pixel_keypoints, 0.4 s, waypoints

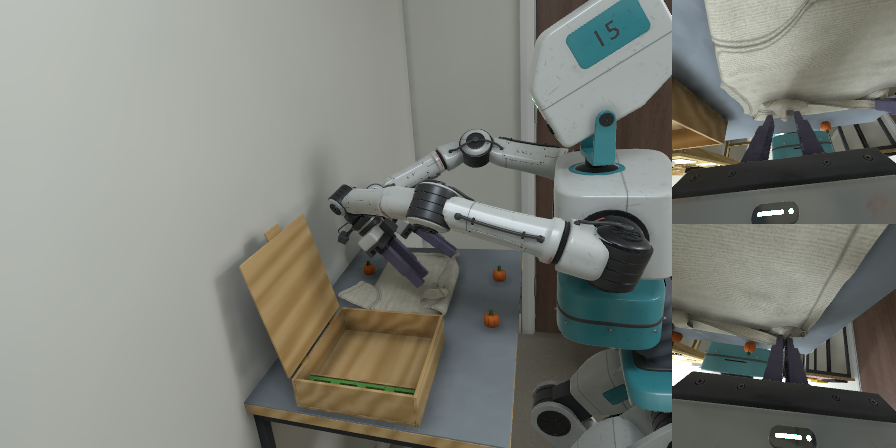R 317 73 1344, 80 60 -8, 36 -37 86, 5. L 202 127 1167, 70 71 1, 36 -36 86, 38. Base. Camera 609, -14 -93 -34

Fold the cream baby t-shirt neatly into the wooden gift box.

R578499500612542497613534503 L543507494576558501571573501 B500500500
